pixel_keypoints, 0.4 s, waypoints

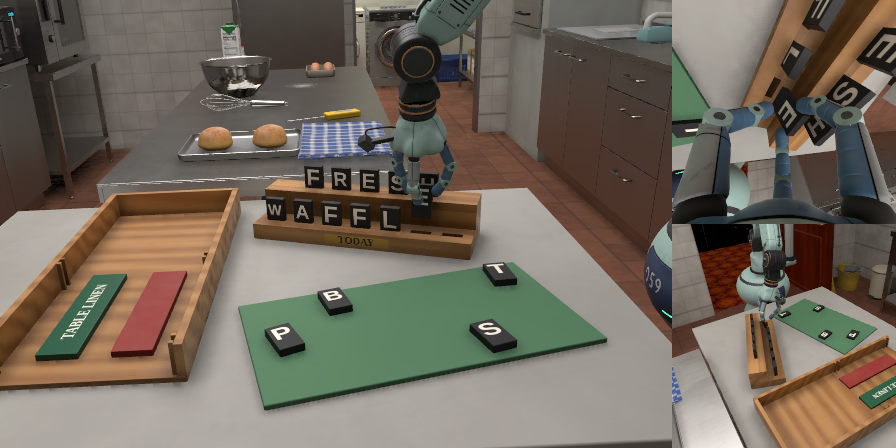R 148 -58 1124, 11 80 58, 31 -59 75, 34, tips 0 -22 145, 24 11 146, -24 11 146. Base. Camera 481, -4 -93 -37

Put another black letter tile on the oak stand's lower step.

R582363497581463504585445494t500500500i493499498m507499498 B500500500
